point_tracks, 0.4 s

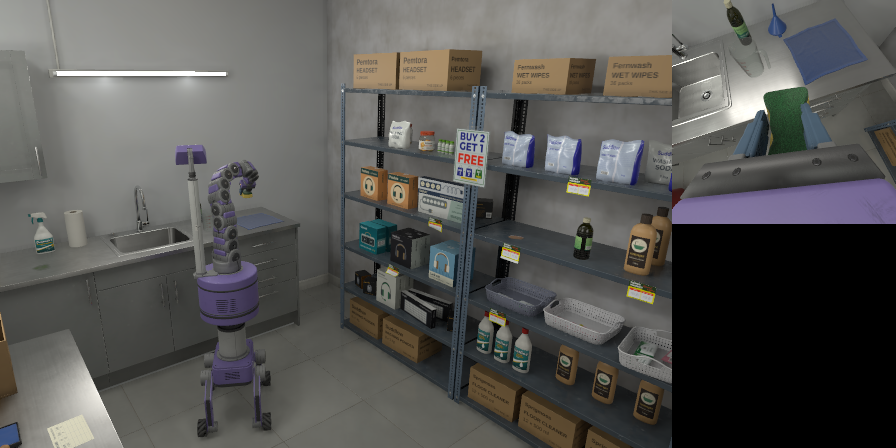R -611 -214 3207, -34 47 81, 88 -14 45, 46. Base. Camera 2003, 0 -96 -30
0: (247.3, 181.3, 3.109)
1: (239.0, 191.5, 3.192)
2: (248.5, 190.4, 3.222)
base: (0.000, 0.000, 0.000)

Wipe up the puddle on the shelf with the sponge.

0: (247.3, 181.3, 3.109)
1: (239.1, 191.5, 3.192)
2: (248.4, 190.4, 3.221)
base: (-0.049, -0.113, -0.251)
